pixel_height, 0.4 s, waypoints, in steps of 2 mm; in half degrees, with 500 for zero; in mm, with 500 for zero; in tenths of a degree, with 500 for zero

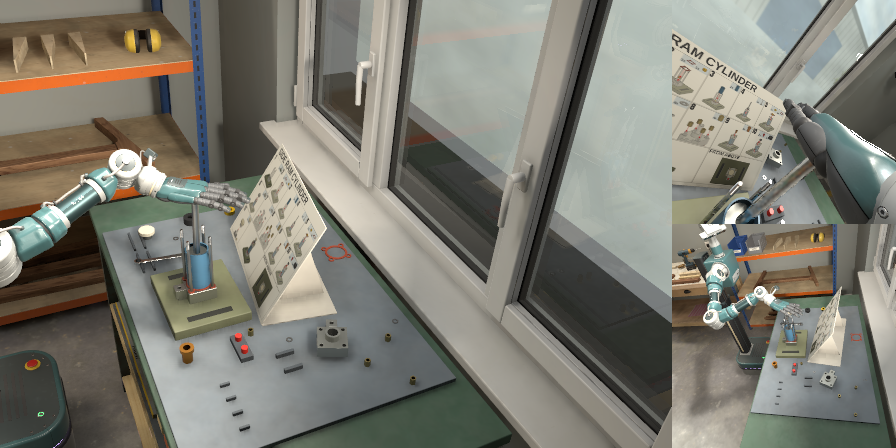R -237 877 1301, 47 88 -3, 88 -47 -5, 29, tips 56 104 74, 27 143 97, 4 154 102, -17 145 97, -40 123 85. Base. Camera 1920, 3 56 83, 100 -6 0

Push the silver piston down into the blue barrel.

R210221517500500500499t499500500i500500499m500500500r500500500l500500500 B500500500
